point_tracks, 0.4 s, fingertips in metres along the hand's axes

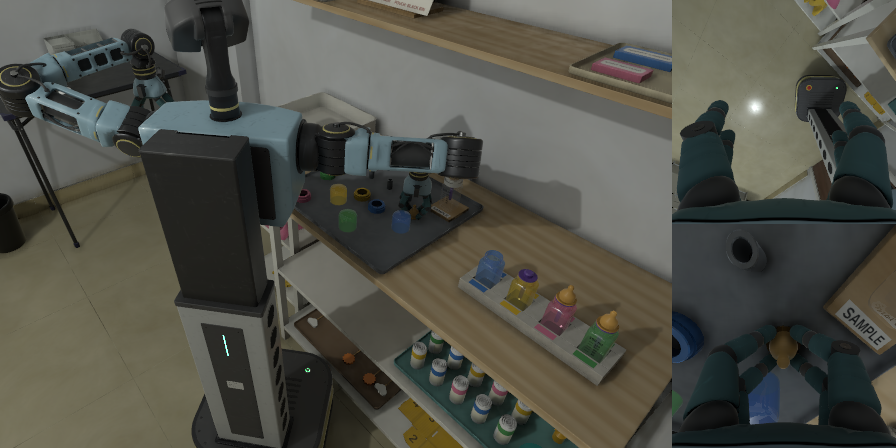R 248 -39 1448, 0 78 62, 98 14 -17, 13, tips 19 -15 130, 19 14 131, -19 14 131, -19 -15 131. L -526 -305 1349, 0 78 62, 99 11 -13, 112, tips 19 66 131, 19 -66 131, -19 -66 131, -19 66 131. Base. Camera 893, 0 -78 -62
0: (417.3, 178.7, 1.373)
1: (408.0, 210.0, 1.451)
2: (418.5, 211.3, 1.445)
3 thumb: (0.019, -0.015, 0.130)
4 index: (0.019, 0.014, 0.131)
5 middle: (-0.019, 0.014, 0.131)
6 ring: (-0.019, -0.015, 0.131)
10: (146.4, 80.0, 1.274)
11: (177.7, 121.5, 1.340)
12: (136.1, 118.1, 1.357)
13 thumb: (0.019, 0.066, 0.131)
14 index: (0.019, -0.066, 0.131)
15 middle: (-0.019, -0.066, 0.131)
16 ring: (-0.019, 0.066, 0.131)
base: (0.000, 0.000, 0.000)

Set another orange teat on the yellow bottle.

0: (422.2, 167.0, 1.333)
1: (414.4, 200.0, 1.410)
2: (421.0, 200.8, 1.406)
3 thumb: (0.019, -0.011, 0.129)
4 index: (0.019, 0.006, 0.128)
5 middle: (-0.019, 0.006, 0.128)
6 ring: (-0.019, -0.006, 0.128)
10: (146.5, 80.0, 1.274)
11: (177.8, 121.5, 1.340)
12: (136.1, 118.0, 1.358)
